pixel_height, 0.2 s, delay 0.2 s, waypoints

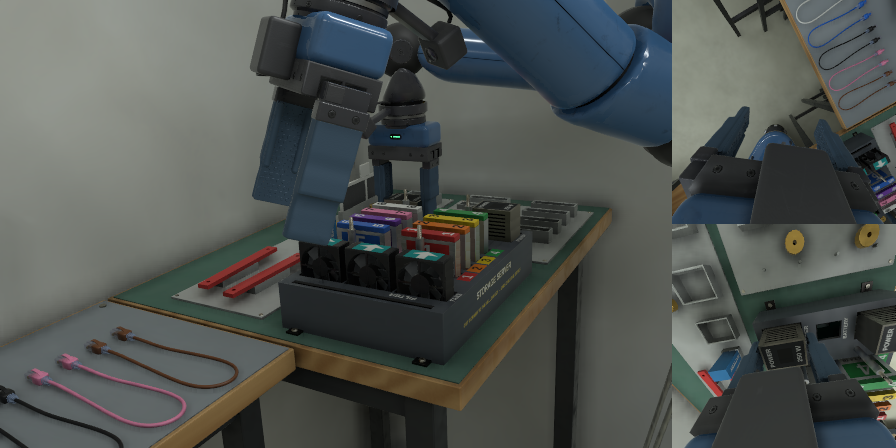R 86 267 949, 0 100 -1, 84 0 -55, 62. L -39 115 440, -33 94 -10, -29 0 96, 94. Base. Camera 352, -2 29 96, 100 7 0

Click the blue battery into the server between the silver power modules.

R406203088501500500502 L289202236500502500500 B500500500
